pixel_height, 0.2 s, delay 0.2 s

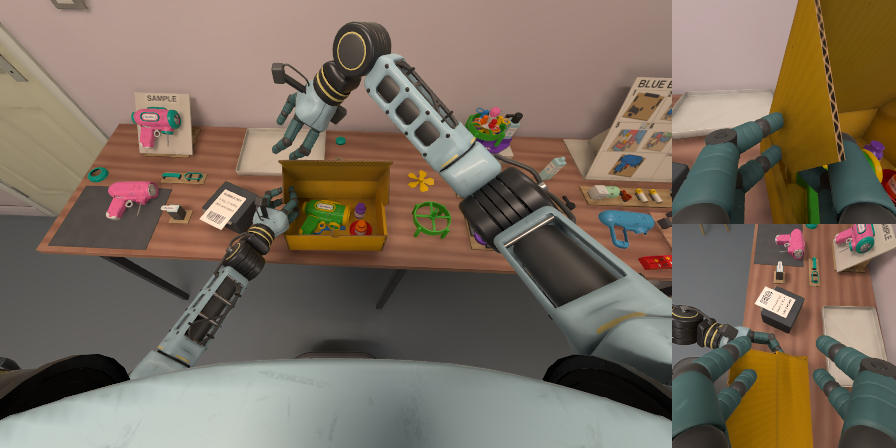R -97 384 424, -62 79 6, 2 -6 100, 59, tips 18 -38 131, 19 38 131, -19 38 131, -19 -36 131. L -124 578 421, 33 19 93, 95 -8 -32, 0, tips 19 6 131, 19 -7 129, -19 -8 130, -19 5 130. Base. Head 0 60. Camera 709, 0 87 50, 100 0 0

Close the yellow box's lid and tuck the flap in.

R289159280499500500501t500500500i500500500m500500500r500496501 L288194133500500499500t500477485i500525485m500529482r500470478 B500500500
